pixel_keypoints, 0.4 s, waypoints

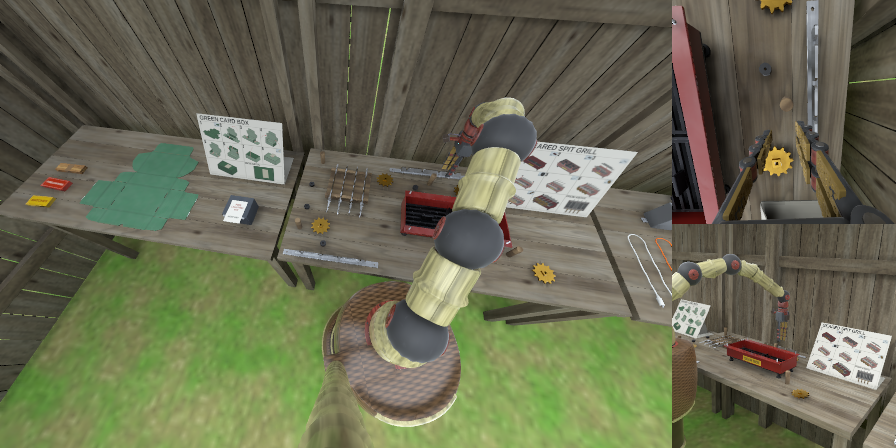R 518 -250 1031, 0 47 88, 15 -87 47, 38. Base. Camera 919, 0 -47 -88

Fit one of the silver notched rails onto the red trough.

R610372558599408554599395552 B500500500
